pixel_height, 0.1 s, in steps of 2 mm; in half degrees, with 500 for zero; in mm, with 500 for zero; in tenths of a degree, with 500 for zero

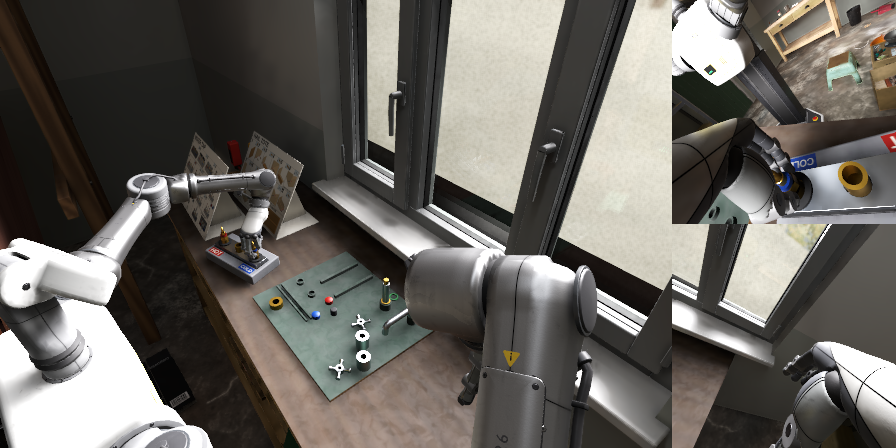R 194 466 308, 0 100 1, 96 0 27, 104, tips 9 -10 133, 25 112 135, 7 113 135, -11 113 131. L -318 822 1045, 0 100 0, 26 0 97, 19, tips 15 -31 134, 25 -66 136, 6 -67 135, -11 -46 60. Base. Camera 1690, -3 57 82, 100 5 0

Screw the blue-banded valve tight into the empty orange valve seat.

R505376612500500500500 L253249434500503500501t500501500i500499500m500500499r500501501 B500500500
